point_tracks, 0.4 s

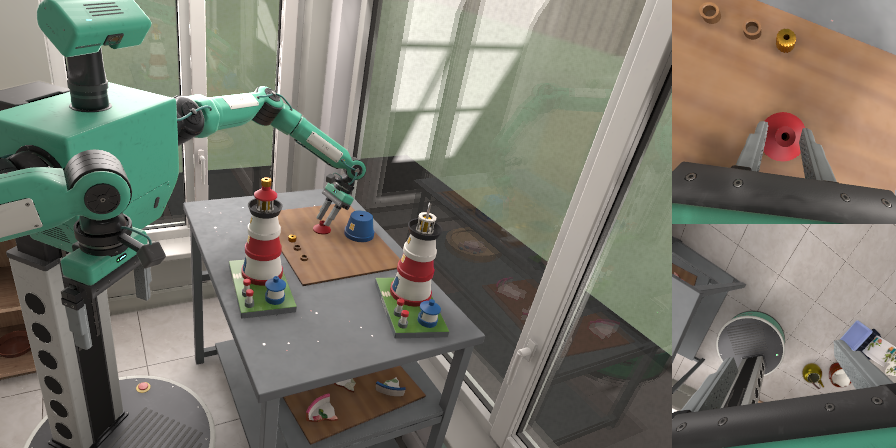R -320 130 749, -11 86 50, -36 43 -83, 110. L -42 -16 1821, -51 85 16, -57 -47 68, 37. Base. Camera 945, 11 -86 -50
0: (104.7, 243.1, 0.690)
1: (144.0, 288.9, 0.803)
2: (79.3, 340.6, 0.696)
10: (340.4, 189.3, 1.802)
11: (318.5, 214.7, 1.840)
12: (327.5, 222.2, 1.801)
base: (0.000, 0.000, 0.000)

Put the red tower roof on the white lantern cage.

0: (104.6, 243.2, 0.690)
1: (143.9, 289.0, 0.803)
2: (79.2, 340.7, 0.695)
10: (339.8, 190.8, 1.804)
11: (319.6, 217.6, 1.835)
12: (325.2, 222.3, 1.811)
